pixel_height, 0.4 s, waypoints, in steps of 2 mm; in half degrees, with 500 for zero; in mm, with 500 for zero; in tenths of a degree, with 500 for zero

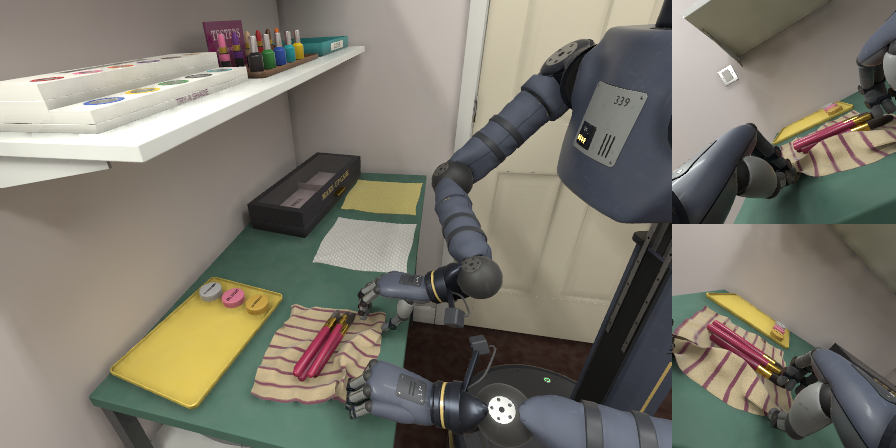R 49 529 526, -41 91 10, -83 -41 37, 32, tips 15 24 125, 21 70 125, 4 71 125, -12 71 122, -28 73 109. L 6 534 373, -56 75 34, 76 63 -15, 0, tips 13 -42 124, 22 -47 124, 4 -46 125, -13 -47 122, -27 -49 109. Base. Camera 1021, -3 50 87, 100 6 0

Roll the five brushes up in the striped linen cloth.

R373321242500501497501t500500500i500500501m500500500r500500500l500500500 L358390244500501500500t504476489i498512494m501506497r500500500l500500500 B500500500
